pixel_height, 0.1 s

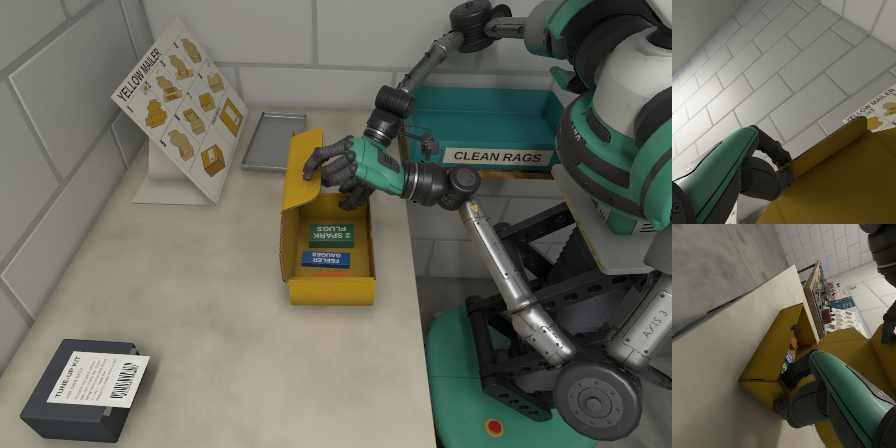R 33 613 709, -50 87 3, -7 -1 -100, 8, tips 14 34 124, 23 57 126, 6 58 126, -10 43 56, -22 41 51. L -27 431 556, -88 48 5, 48 88 -2, 1, tips 15 -40 124, 23 -56 127, 7 -56 125, -10 -43 56, -22 -42 51. Base. Camera 670, 1 69 72, 100 -2 0

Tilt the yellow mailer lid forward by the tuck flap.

R346200057500500500504t500497500i500504500m500505500r500500501l500499501 L313176238500500500505t500505500i499494500m500496500r500500500l501501500 B500500500
